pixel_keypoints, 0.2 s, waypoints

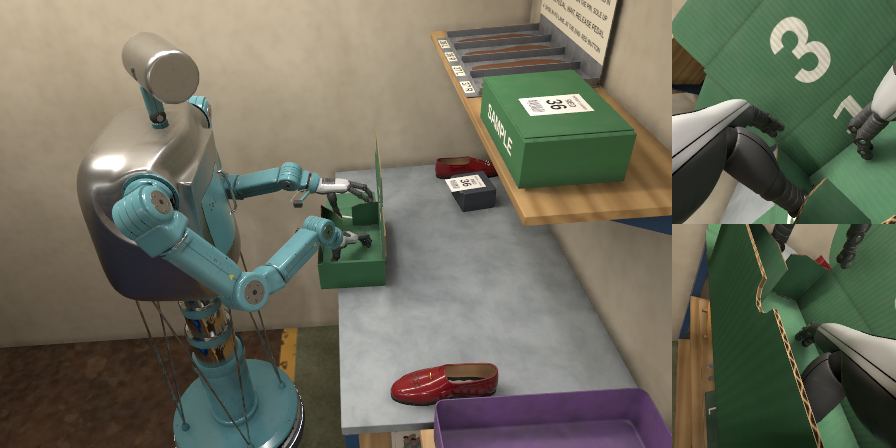R 35 112 1616, 10 79 61, 70 -48 52, 96, tips 15 -37 105, 21 129 107, 4 131 108. L 57 -52 1664, 57 66 49, -82 45 35, 96, tips 14 10 123, 21 -104 125, 4 -106 126. Base. Camera 1901, -8 -80 -60

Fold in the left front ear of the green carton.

R507512503497573502523543503t501502503i500500500m501497503 L489441489496493490527468490t502500499i500498500m500500500 B500500500
